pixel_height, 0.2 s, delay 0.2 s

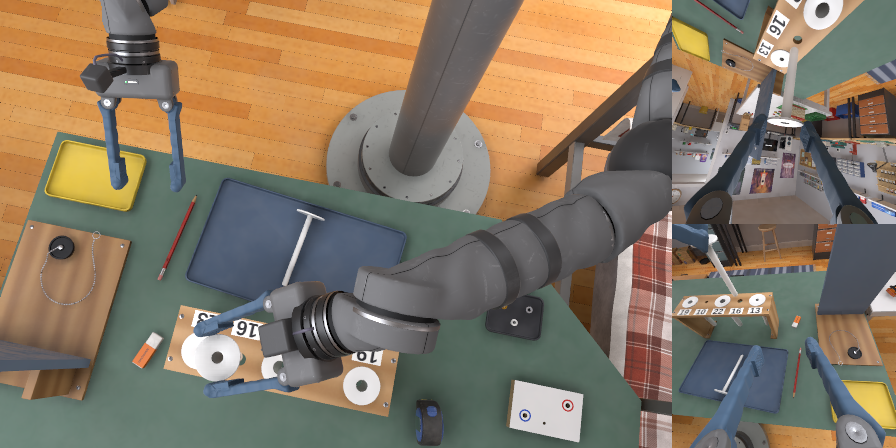R -260 722 249, -4 64 -77, -100 -2 3, 66. L -132 641 0, -78 60 -18, 23 0 -97, 53. Camera 979, 1 97 24, 100 -1 0

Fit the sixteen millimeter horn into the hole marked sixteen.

R147177258500500500500 L216359331499500500491
